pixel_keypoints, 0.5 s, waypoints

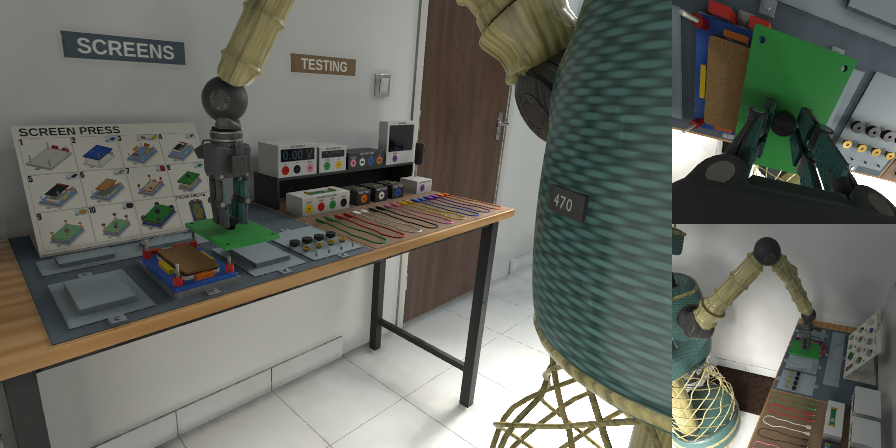R -220 -18 895, -3 96 29, 75 -17 64, 30. Base. Camera 349, 3 -96 -29

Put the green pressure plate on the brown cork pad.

R361405454359496466369494446 B500500500
